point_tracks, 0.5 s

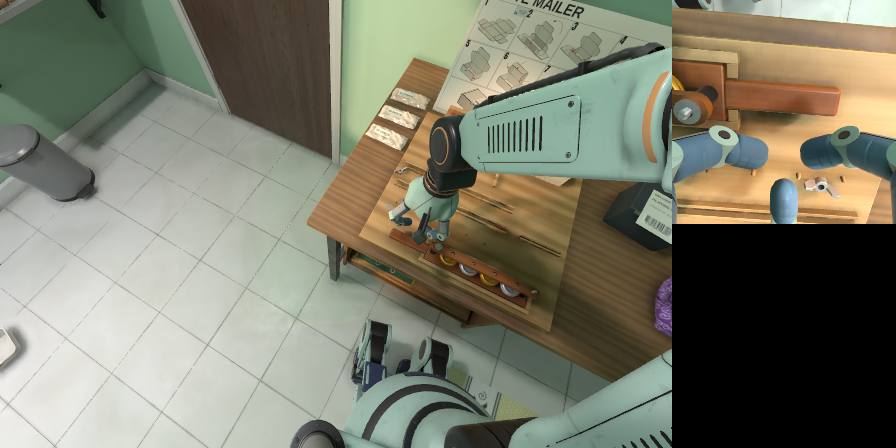R 175 -4 593, 1 42 91, -58 -73 35, 24, tips 0 -20 133, 17 10 133, -17 10 133. Base. Camera 615, 0 -41 -91
0: (433.6, 192.4, 0.484)
1: (423.0, 228.9, 0.585)
2: (409.1, 214.0, 0.601)
3: (0.000, -0.020, 0.133)
4: (0.017, 0.010, 0.133)
5: (-0.017, 0.010, 0.133)
base: (0.000, 0.000, 0.000)

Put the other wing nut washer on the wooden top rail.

0: (401.7, 172.7, 0.532)
1: (397.5, 208.7, 0.634)
2: (383.9, 196.3, 0.648)
4: (0.018, 0.010, 0.133)
base: (0.000, 0.000, 0.001)
